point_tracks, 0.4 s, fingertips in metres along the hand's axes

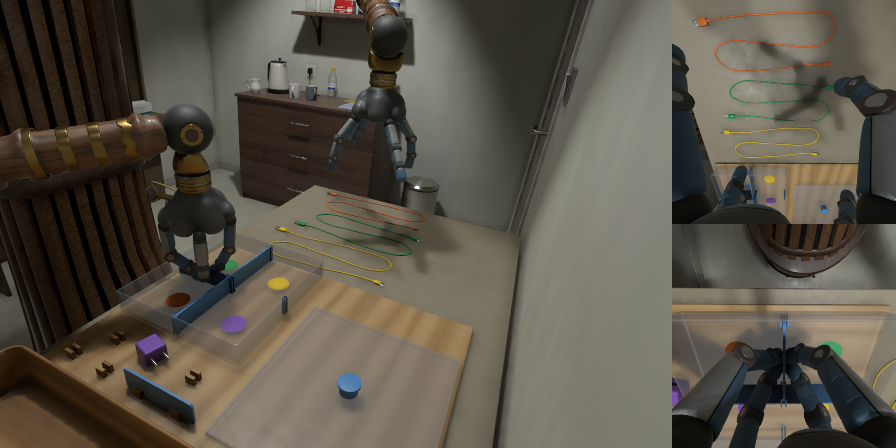R -261 95 774, -6 89 46, 94 -10 32, 2, tips 0 -11 177, 11 0 177, 1 11 177, -11 0 176. L 91 -149 961, -7 89 45, 94 -8 32, 181, tips 0 99 179, 146 0 158, 0 -102 179, -146 0 158. Base. Camera 483, 7 -89 -45
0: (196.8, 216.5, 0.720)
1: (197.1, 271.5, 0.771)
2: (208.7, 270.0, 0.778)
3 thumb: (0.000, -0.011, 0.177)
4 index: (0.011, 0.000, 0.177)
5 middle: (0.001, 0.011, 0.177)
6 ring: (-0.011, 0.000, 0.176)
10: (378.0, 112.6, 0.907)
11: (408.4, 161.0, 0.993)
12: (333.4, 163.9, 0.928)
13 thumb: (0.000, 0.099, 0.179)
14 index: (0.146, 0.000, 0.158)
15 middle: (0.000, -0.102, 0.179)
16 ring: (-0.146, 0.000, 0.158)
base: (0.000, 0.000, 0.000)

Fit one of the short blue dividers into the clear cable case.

0: (196.9, 217.7, 0.721)
1: (196.3, 272.8, 0.771)
2: (209.8, 271.0, 0.779)
3 thumb: (0.000, -0.012, 0.177)
4 index: (0.012, 0.000, 0.177)
5 middle: (0.001, 0.012, 0.177)
6 ring: (-0.013, 0.000, 0.176)
10: (378.0, 112.6, 0.907)
11: (403.8, 161.1, 0.988)
12: (338.6, 163.6, 0.932)
13 thumb: (0.000, 0.090, 0.179)
14 index: (0.146, 0.000, 0.157)
15 middle: (0.000, -0.083, 0.179)
